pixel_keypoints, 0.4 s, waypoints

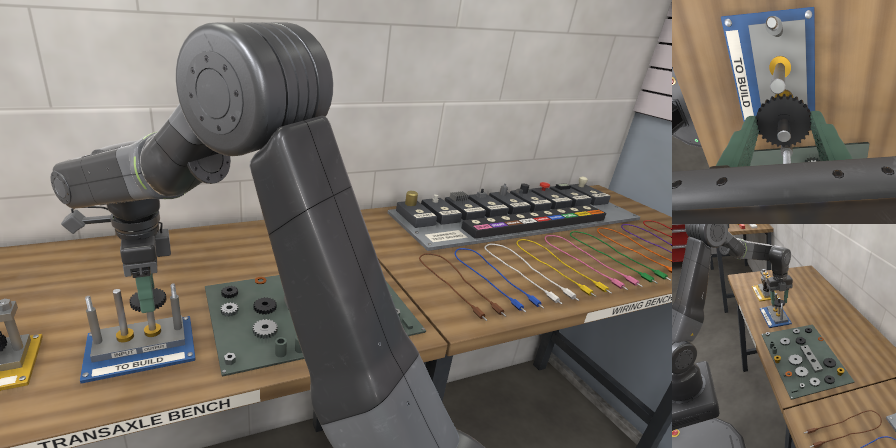R -320 119 759, -6 89 45, -35 -44 83, 54. Base. Camera 564, 6 -89 -45

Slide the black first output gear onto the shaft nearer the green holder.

R306545527315651532315618519 B500500500
